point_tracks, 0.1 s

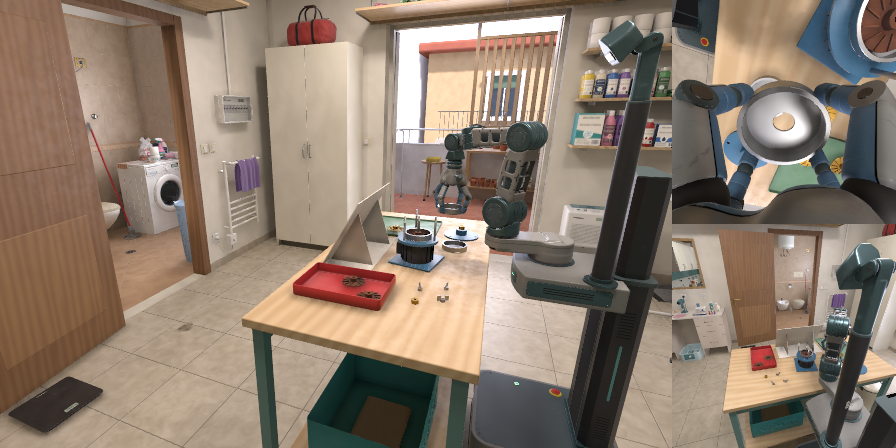R 470 -70 1536, 0 96 29, -65 -22 72, 96, tips 0 -57 157, 57 0 157, 0 58 157, -58 0 157. Base. Camera 585, -1 -96 -29
0: (452.3, 176.8, 1.501)
1: (462.4, 208.5, 1.494)
2: (437.7, 203.3, 1.578)
3: (0.000, -0.057, 0.157)
4: (0.057, 0.000, 0.157)
5: (0.000, 0.058, 0.157)
6: (-0.058, 0.000, 0.157)
base: (0.000, 0.000, 0.000)

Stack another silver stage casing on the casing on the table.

0: (456.3, 188.7, 1.533)
1: (464.8, 219.4, 1.532)
2: (443.5, 214.5, 1.605)
3: (0.000, -0.034, 0.152)
4: (0.021, 0.000, 0.148)
5: (0.000, 0.021, 0.148)
6: (-0.021, 0.000, 0.148)
